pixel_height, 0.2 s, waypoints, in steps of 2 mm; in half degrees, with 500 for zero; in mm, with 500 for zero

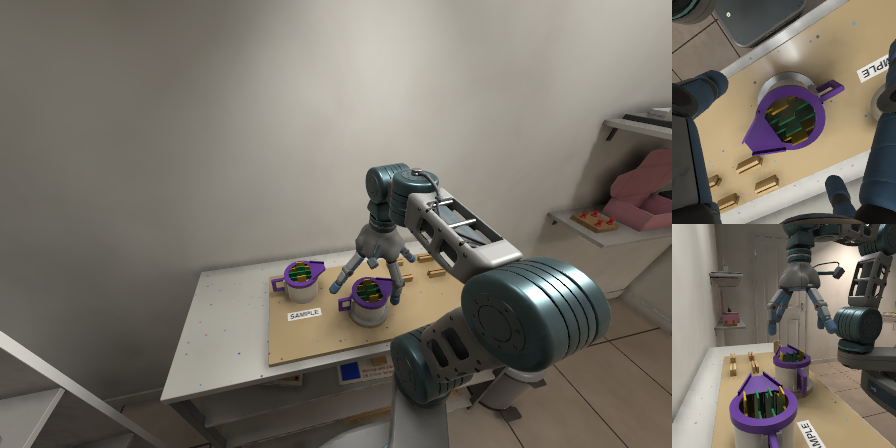R 101 468 427, 0 100 1, -45 -1 89, 140, tips 0 -80 157, 118 0 143, 0 79 158, -117 0 145. Camera 1522, 0 58 81, 100 0 0

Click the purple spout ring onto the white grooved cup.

R379280540499500500499t500500500i505500496m500500500r494500495
